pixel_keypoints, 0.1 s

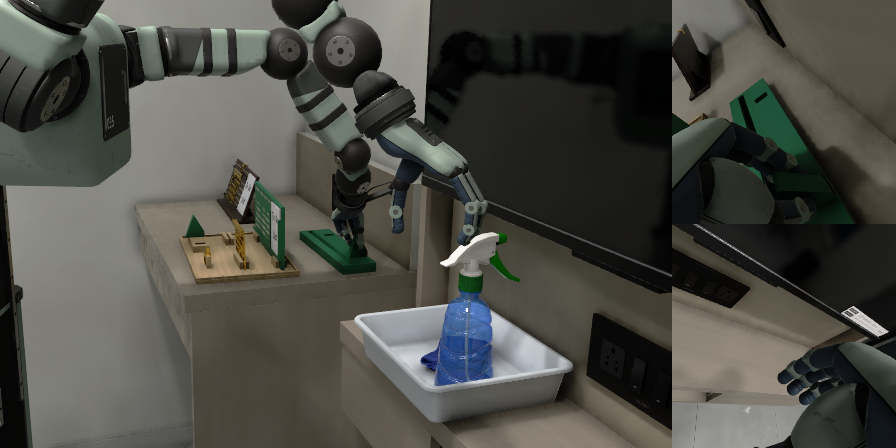R 101 4 818, -3 96 26, 94 12 -32, 61, tips 13 3 105, 17 76 105, 3 76 105, -11 76 102. L 46 42 1661, 23 91 34, 41 23 -88, 12, tips 11 -25 104, 20 -49 106, 5 -51 106, -8 -37 47. Base. Camera 507, 2 -97 -25

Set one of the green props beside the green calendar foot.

R602334500556496501635511499t501500500i500501500m500500500 L507451500524532498516525502t500501500i500499500m500499500r500500500 B500500500
